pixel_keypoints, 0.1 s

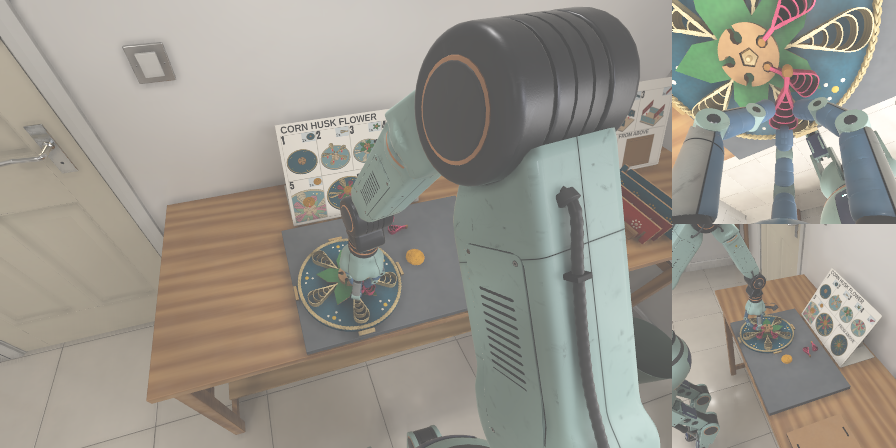R 55 143 744, 1 65 76, 72 52 -46, 20, tips 0 -18 146, 15 9 146, -16 10 146. Base. Camera 755, 0 -65 -76

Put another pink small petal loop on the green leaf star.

R508551506503589501511599510t500508496i489493494m511494494 B500500500
